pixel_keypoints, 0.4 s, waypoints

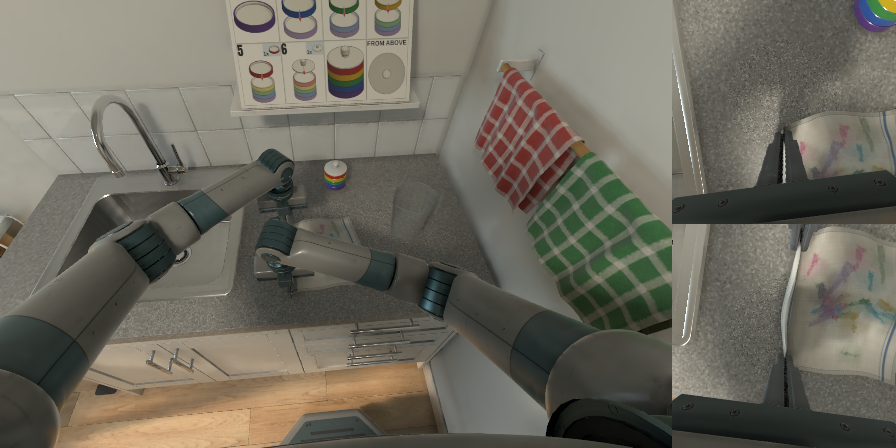R -118 168 802, -2 52 86, 99 -9 7, 3. L -145 12 923, -1 57 82, 99 -12 9, 5. Base. Head -5 52. Camera 1661, 0 -61 -79

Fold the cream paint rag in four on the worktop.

R450568504453593504458592503 L447469502457504503446506502 B500500500
